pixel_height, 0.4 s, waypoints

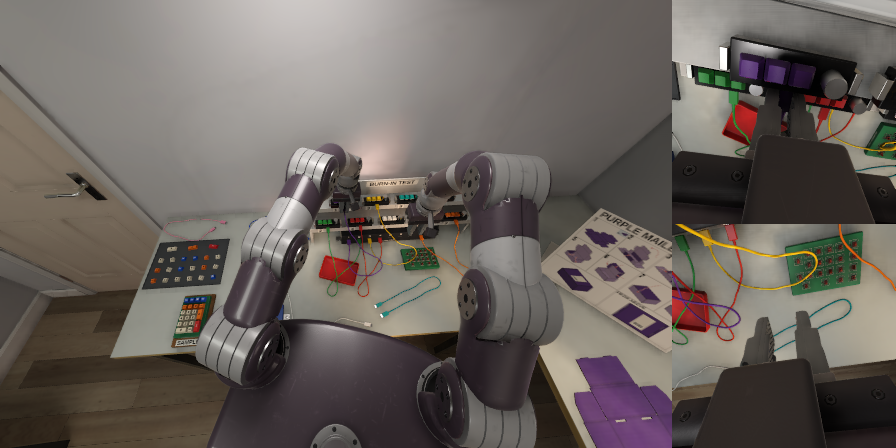R 261 674 462, -1 100 7, 100 0 8, 23. L 30 717 589, -4 100 8, 100 3 7, 11. Base. Camera 904, 0 81 58, 100 0 0

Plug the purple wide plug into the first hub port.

R414229231 L343207187500500500514
